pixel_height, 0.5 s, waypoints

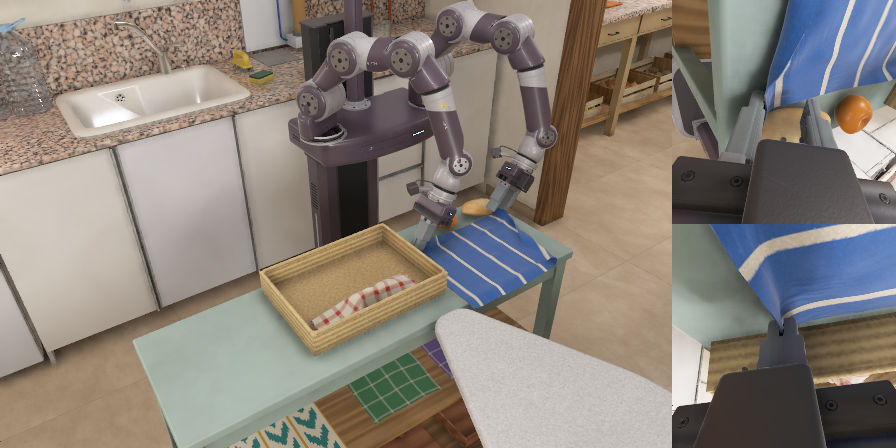R 166 812 1140, -41 87 -25, 52 0 -85, 2. L 400 817 1301, -51 80 -30, -69 -60 -41, 36. Base. Camera 844, -3 55 84, 100 5 0

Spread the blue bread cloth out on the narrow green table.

R419243032500500500498 L506198050504511483506 B500501501
